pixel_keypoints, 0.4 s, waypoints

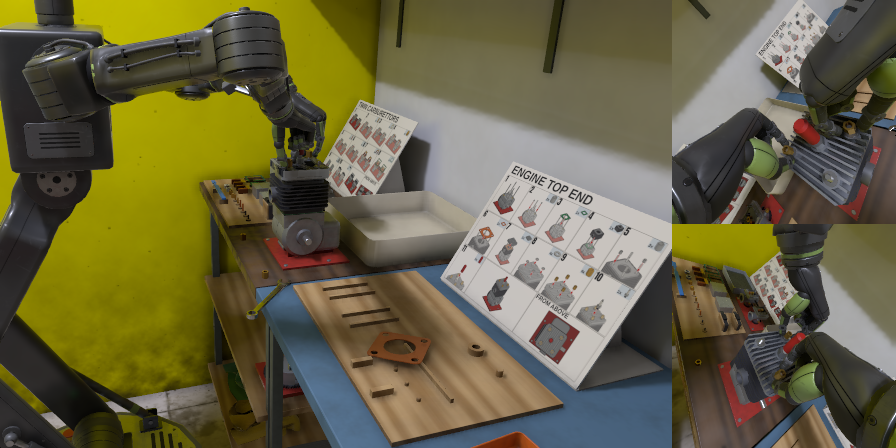R -103 -140 1271, -4 88 47, 49 -39 78, 8, tips 16 31 124, 15 64 125, 6 43 69, -10 40 60, -22 40 55. L -63 -171 1359, 1 96 29, -97 -6 24, 5, tips 14 -33 124, 16 -61 125, 7 -45 63, -10 -42 56, -22 -41 51. Base. Camera 559, 4 -94 -35

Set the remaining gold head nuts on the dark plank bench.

R451322506448404507457402495t499500500i500499500m500500502r500500504l500499504 L474313502470389503475391498t500499500i500501500m500500500r500500500l501501501
